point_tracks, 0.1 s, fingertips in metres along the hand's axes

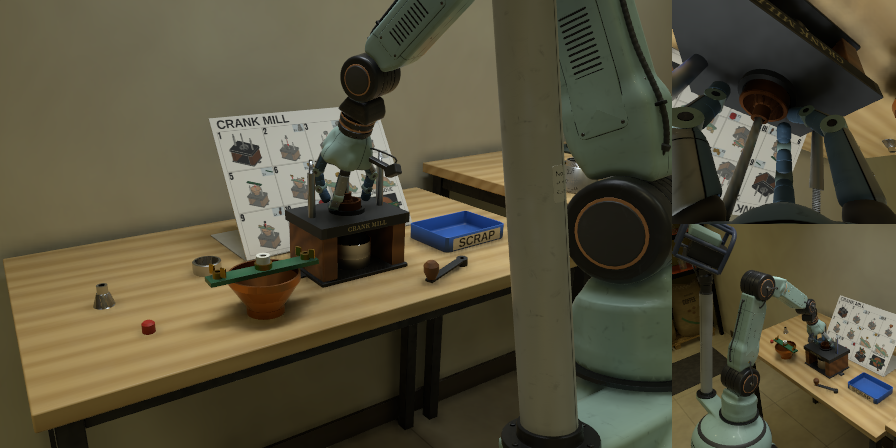R -5 -46 1088, -24 76 61, -85 14 -51, 50, tips 0 -73 147, 11 7 147, -12 7 147. Base. Camera 431, -1 -95 -31
0: (348.9, 143.7, 1.015)
1: (348.4, 196.0, 1.106)
2: (316.1, 200.5, 1.070)
3 thumb: (0.000, -0.073, 0.147)
4 index: (0.011, 0.007, 0.147)
5 middle: (-0.012, 0.007, 0.147)
base: (0.000, 0.000, 0.000)

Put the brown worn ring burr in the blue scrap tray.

0: (348.8, 143.8, 1.016)
1: (346.0, 196.6, 1.103)
2: (318.4, 200.4, 1.073)
3 thumb: (0.000, -0.063, 0.149)
4 index: (0.009, 0.004, 0.146)
5 middle: (-0.009, 0.005, 0.147)
